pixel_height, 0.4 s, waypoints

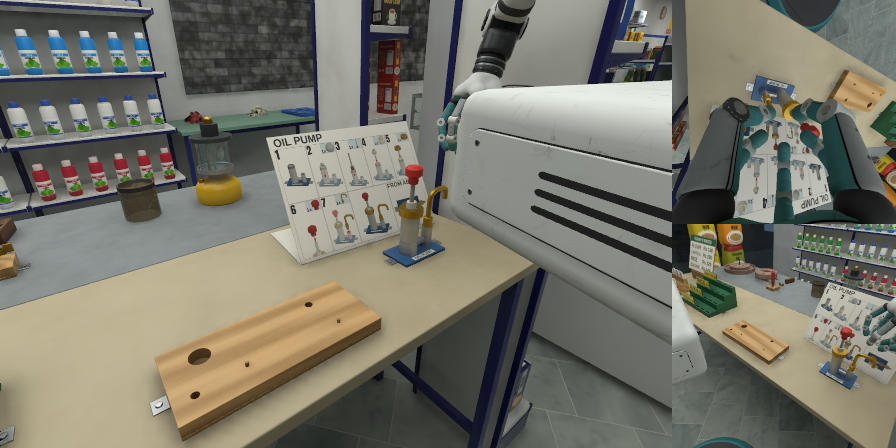R 266 170 749, -29 93 -22, -95 -30 -1, 43, tips 0 -29 146, 28 -9 146, 17 24 147, -17 24 147, -28 -9 147. Camera 420, -1 42 91, 100 1 0

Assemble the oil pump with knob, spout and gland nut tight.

R473139274499500500517t500491500i508497500m505507500r495507500l492498500
